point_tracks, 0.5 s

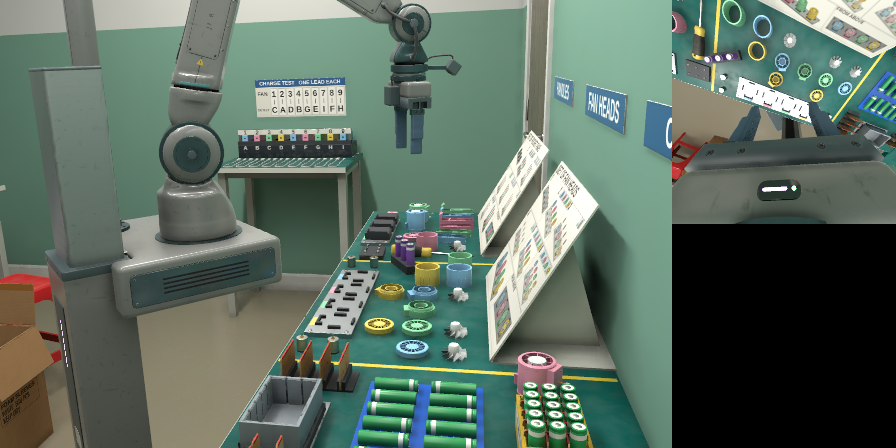R 141 -154 1252, 2 96 26, 26 25 -93, 70. Base. Camera 1285, -4 -97 -24
0: (408.1, 80.4, 1.221)
1: (399.4, 140.8, 1.294)
2: (416.2, 147.0, 1.210)
base: (0.000, 0.000, 0.000)

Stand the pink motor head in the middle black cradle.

0: (445.8, 81.6, 1.095)
1: (440.0, 148.0, 1.170)
2: (448.1, 156.2, 1.083)
